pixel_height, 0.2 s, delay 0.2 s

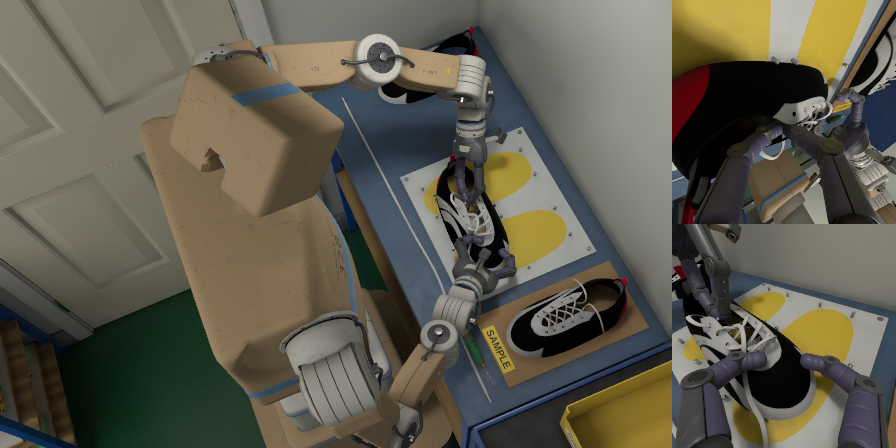R 131 1611 672, 40 46 79, 85 13 -50, 34, tips 0 -26 130, 0 25 131. L 87 1587 770, -5 78 -63, 53 -51 -67, 0, tips 0 5 147, 0 -6 149. Base. Camera 1660, -11 90 41, 99 12 0

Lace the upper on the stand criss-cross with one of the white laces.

R492243048500500500499t500500500i500500500 L466193095512503481500t500493497i500512495 B500500500
